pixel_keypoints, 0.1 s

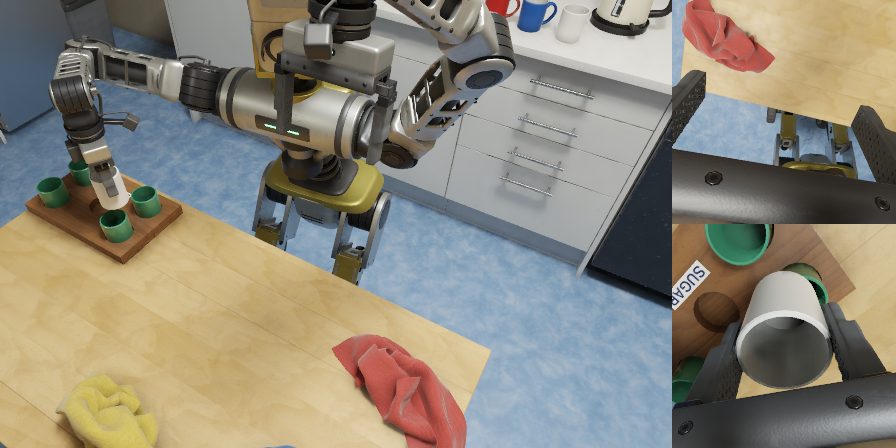R -478 -89 1082, 0 69 72, 51 62 -59, 57. L -10 -102 607, -11 81 58, -88 -35 32, 110. Base. Camera 1691, 1 -69 -72

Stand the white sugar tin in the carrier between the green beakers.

R241355520259409518265438520 L502214500444345500541394500 B500500500
